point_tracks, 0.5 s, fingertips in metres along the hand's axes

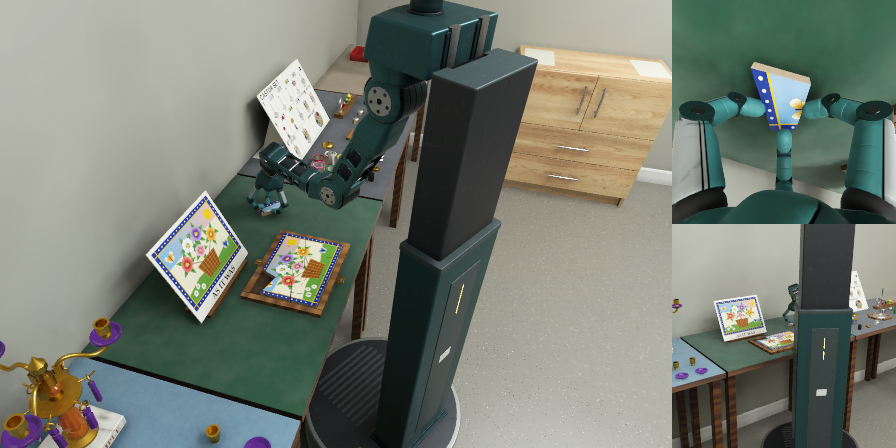R -235 -48 1575, -20 83 52, 3 53 -85, 37, tips 0 -32 140, 27 15 137, -15 9 131. Base. Camera 952, 2 -79 -62
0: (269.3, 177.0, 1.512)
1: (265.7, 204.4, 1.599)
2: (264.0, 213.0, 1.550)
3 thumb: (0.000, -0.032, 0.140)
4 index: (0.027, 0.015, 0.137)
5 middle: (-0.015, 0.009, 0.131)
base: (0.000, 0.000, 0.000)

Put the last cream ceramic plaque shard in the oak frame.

0: (267.4, 176.8, 1.446)
1: (263.0, 206.7, 1.525)
2: (263.1, 213.5, 1.489)
3 thumb: (0.000, -0.023, 0.136)
4 index: (0.016, 0.010, 0.131)
5 middle: (-0.016, 0.009, 0.131)
